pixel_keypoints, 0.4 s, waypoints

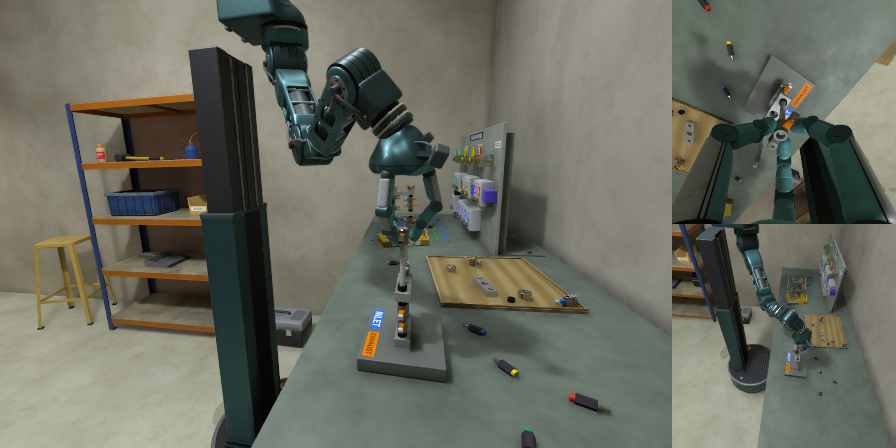R 103 12 507, 3 97 24, -98 -2 20, 19, tips 0 -19 153, 15 9 152, -15 9 152. Base. Camera 342, -3 -98 -20

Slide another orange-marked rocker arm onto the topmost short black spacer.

R565402505571516507555516501t500503499i498499500m501499499 B500500500
